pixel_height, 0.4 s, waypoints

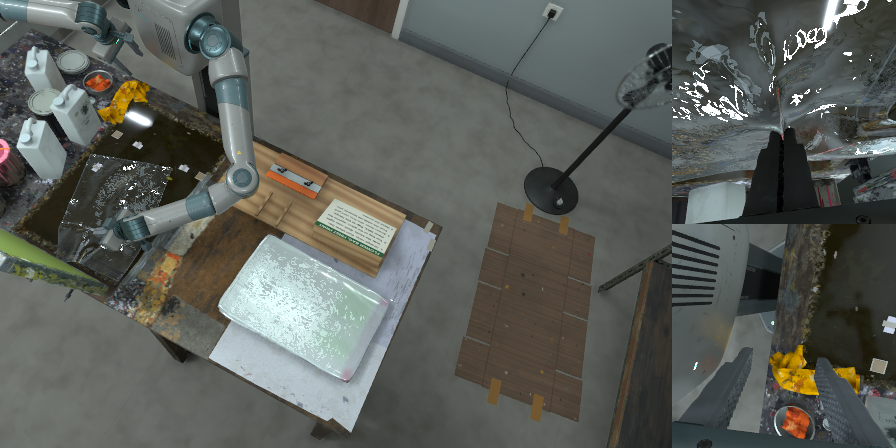R -540 1290 1231, 15 94 31, -42 34 -84, 65. L -623 1553 727, -69 69 23, -32 0 -95, 2. Base. Camera 1579, 9 88 46, 99 -11 0

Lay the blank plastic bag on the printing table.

R132061290499500500500 L098232021500500500503 B499500500
